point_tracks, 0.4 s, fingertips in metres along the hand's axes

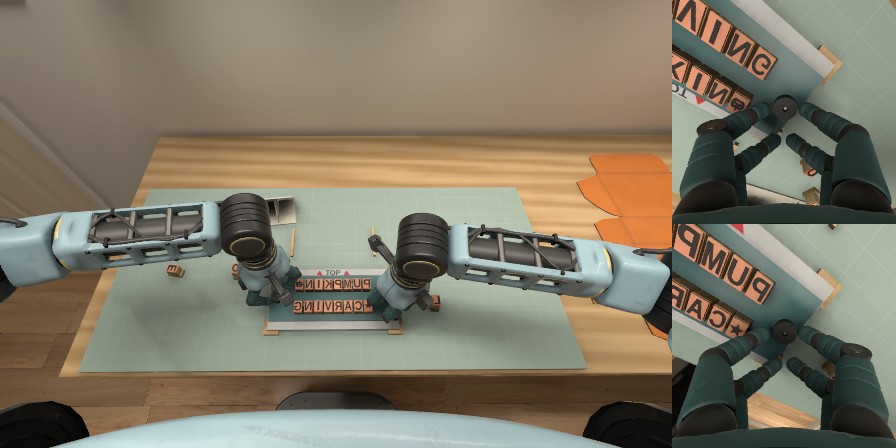R 112 147 599, 0 54 84, 82 -49 31, 27, tips 18 -21 131, 19 22 131, -19 10 127, -19 -10 128. L -123 121 614, 0 54 84, -82 48 -32, 28, tips 18 22 131, 19 -22 131, -19 -11 128, -19 10 127. Base. Head 0 57. Camera 1431, 0 -54 -84
0: (406.3, 275.6, 0.498)
1: (384.5, 307.7, 0.592)
2: (403.4, 293.6, 0.607)
3 thumb: (0.018, -0.021, 0.131)
4 index: (0.019, 0.022, 0.131)
5 middle: (-0.019, 0.010, 0.127)
6 ring: (-0.019, -0.010, 0.128)
10: (259.6, 257.7, 0.513)
11: (260.7, 292.2, 0.607)
12: (282.3, 278.7, 0.622)
13 thumb: (0.018, 0.022, 0.131)
14 index: (0.019, -0.022, 0.131)
15 middle: (-0.019, -0.011, 0.128)
16 ring: (-0.019, 0.010, 0.127)
base: (0.000, 0.000, 0.000)
head: (0.000, 1.001)

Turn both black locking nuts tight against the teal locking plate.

0: (410.1, 265.5, 0.507)
1: (399.7, 304.1, 0.595)
2: (395.4, 280.4, 0.621)
3 thumb: (0.018, -0.022, 0.131)
5 middle: (-0.019, 0.020, 0.130)
6 ring: (-0.019, -0.021, 0.130)
10: (253.3, 267.0, 0.504)
11: (266.1, 305.8, 0.592)
12: (267.3, 281.7, 0.618)
13 thumb: (0.019, 0.023, 0.131)
14 index: (0.019, -0.023, 0.131)
15 middle: (-0.019, -0.021, 0.131)
16 ring: (-0.019, 0.021, 0.131)
